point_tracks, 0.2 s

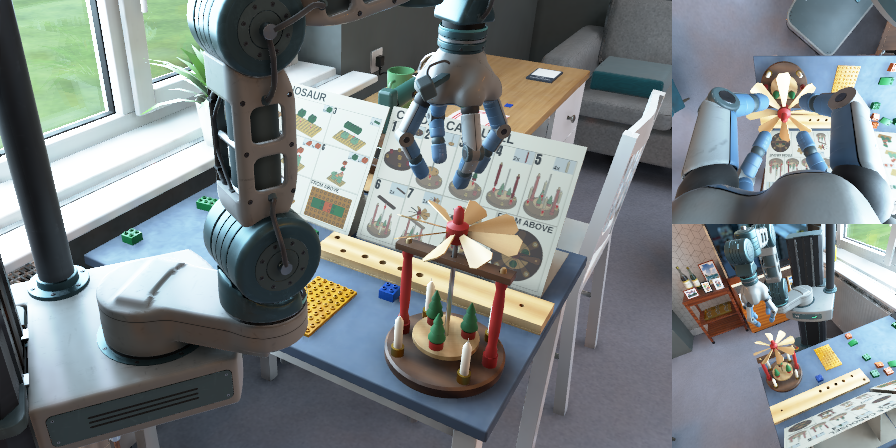R 156 -82 899, 0 87 50, -21 -49 85, 60, tips 0 -40 157, 40 0 157, 0 40 158, -39 0 157. Base. Camera 757, 0 -87 -50
0: (457.3, 77.5, 0.840)
1: (460.1, 175.6, 0.865)
2: (439.0, 151.6, 0.933)
3: (0.000, -0.040, 0.157)
4: (0.040, 0.000, 0.157)
5: (0.000, 0.040, 0.158)
6: (-0.039, 0.000, 0.157)
base: (0.000, 0.000, 0.000)

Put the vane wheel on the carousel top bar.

done
